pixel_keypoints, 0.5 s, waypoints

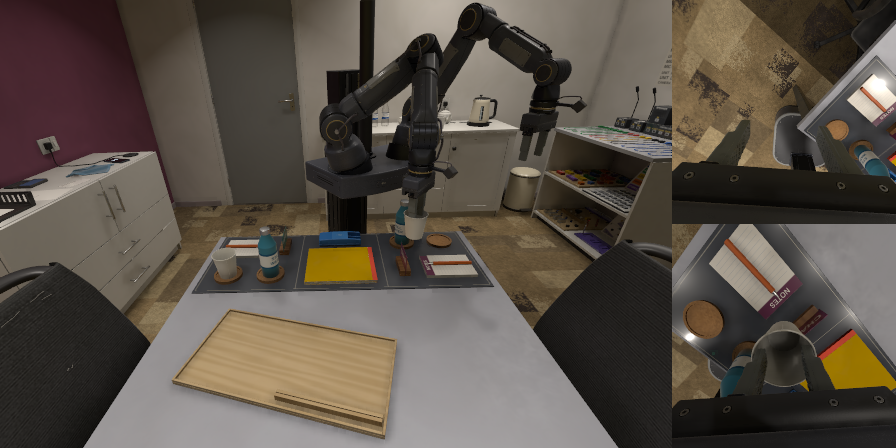R 234 -29 921, 3 89 45, -63 37 -69, 39. L 591 -212 955, 3 89 46, -83 28 -48, 76. Base. Camera 581, -3 -89 -46

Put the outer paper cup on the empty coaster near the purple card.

R604430601603477599597489594 L703333500 B500500500
